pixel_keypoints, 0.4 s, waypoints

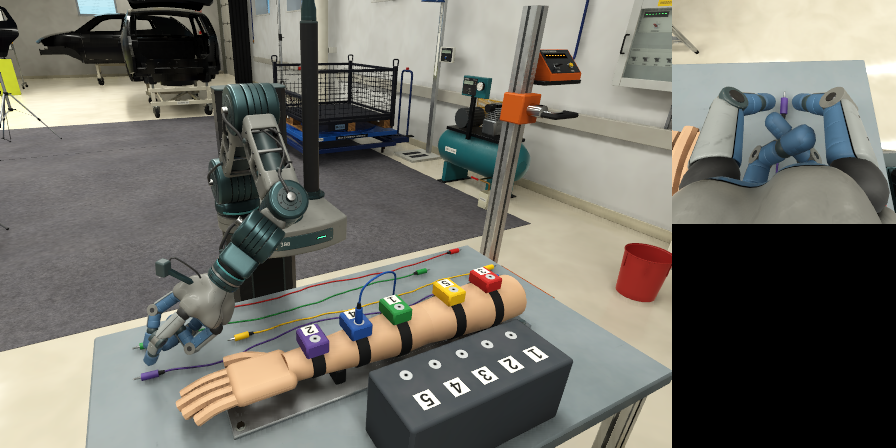R -299 222 714, -64 77 3, 17 10 98, 0, tips 0 -29 158, 28 0 158, 0 -16 129, 24 0 98. Base. Camera 552, 1 -91 -42

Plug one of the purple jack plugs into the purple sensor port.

R372619505325699504331694504t500500500i500500500m500498498r500500502 B500500500
